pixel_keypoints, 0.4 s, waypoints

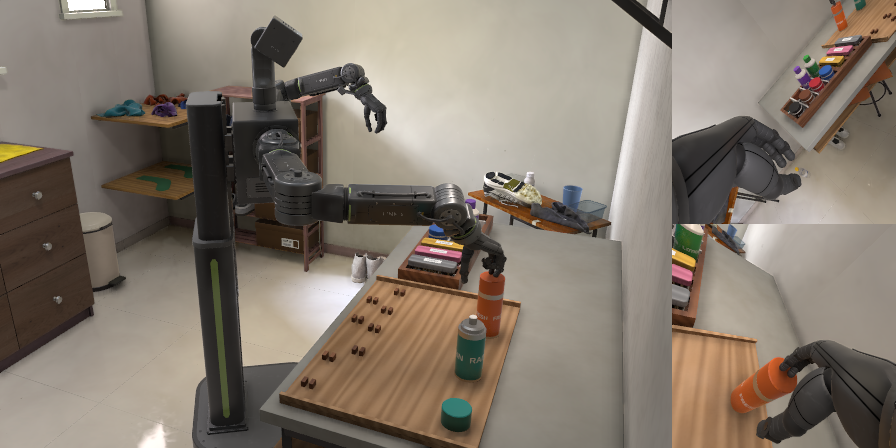R 304 107 1274, 2 92 38, 91 -18 37, 61, tips 12 2 105, 20 76 106, 5 76 105, -9 34 56, -18 32 50. L 129 -322 2043, 0 93 37, -81 -21 54, 15, tips 13 -25 105, 20 -53 105, 5 -54 105, -9 -34 55, -18 -33 50. Base. Camera 734, 0 -93 -37

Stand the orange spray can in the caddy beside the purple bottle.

R658489507639571507667562506t500500500i500500500m500499500r500500500l500500499 L537304499531355501542358498t499500499i500500500m500500500r500500499l500500500 B500500500
